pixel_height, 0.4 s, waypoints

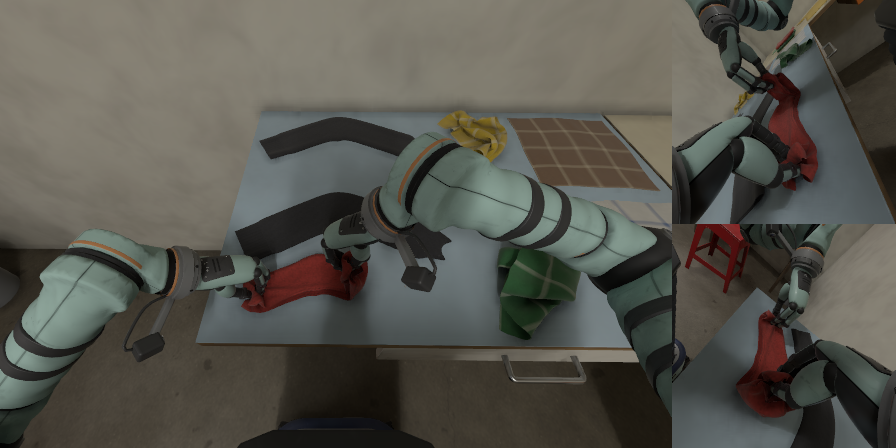R 20 375 190, 12 99 -4, -95 13 29, 0, tips 14 37 103, 19 47 105, 4 45 103. L -129 425 170, 12 99 6, -88 14 -46, 1, tips 13 -29 105, 17 -42 105, 7 -42 105. Base. Head 0 38. Camera 568, 0 82 58, 100 0 0

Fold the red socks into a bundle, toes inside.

R345263192500497497500t503525486i497482491m500493496 L255289142501500499499t504467482i498520488m497508495 B501501500 E501500
